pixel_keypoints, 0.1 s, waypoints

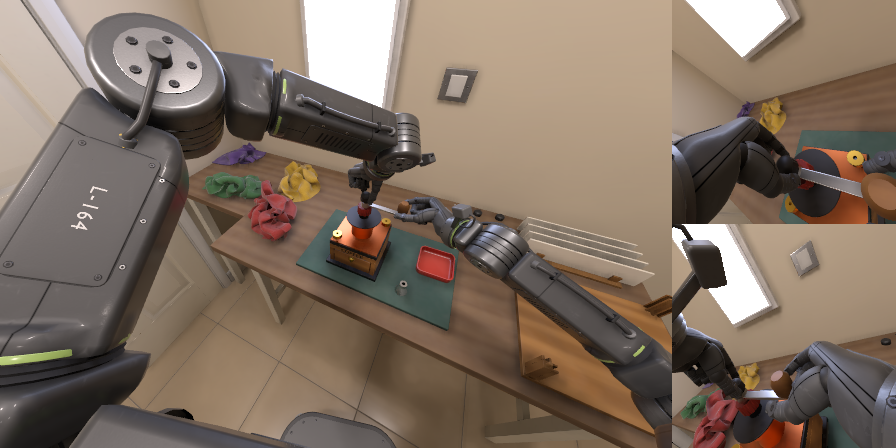R 153 -33 521, -84 -4 55, 44 -63 64, 18, tips 12 18 105, 13 61 105, 5 36 62, -8 34 56, -18 33 50. L 76 -68 546, 0 71 70, 36 66 -67, 12, tips 12 -22 105, 13 -55 105, 6 -38 53, -9 -35 48, -18 -35 43. Base. Camera 573, 0 -71 -70

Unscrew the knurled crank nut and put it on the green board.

R623479497562484503565472495t500500500i500499501m499500500r500501500l500499500 L537388498530465493531450504t500503500i500497500m500501501r500500500l501501500 B500500500
